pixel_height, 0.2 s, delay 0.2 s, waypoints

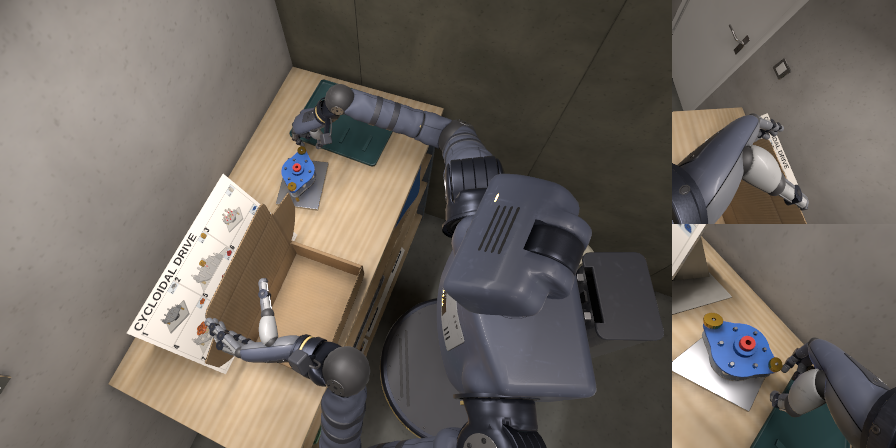R -196 1091 727, 0 100 0, -98 0 18, 19, tips 15 23 124, 14 71 125, 6 43 74, -10 40 66, -22 39 59. L -253 750 181, -51 5 86, 82 -27 51, 96, tips 15 12 123, 21 -106 124, 4 -106 125, -13 -107 122, -28 -104 102. Base. Camera 1198, -10 91 40, 99 11 0

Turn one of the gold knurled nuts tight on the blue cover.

R297144106501501500499t500500500i500498500m500500500r500501499l500500500 L236304448500499499500 B500500500
